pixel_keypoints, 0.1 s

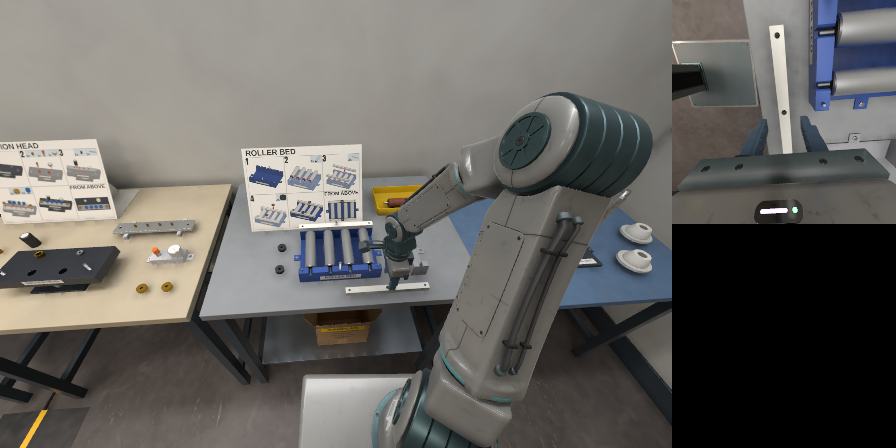R 158 158 765, 0 70 72, -8 -71 70, 46. Base. Camera 726, 0 -70 -71

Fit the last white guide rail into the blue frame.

R558547518 B500500500
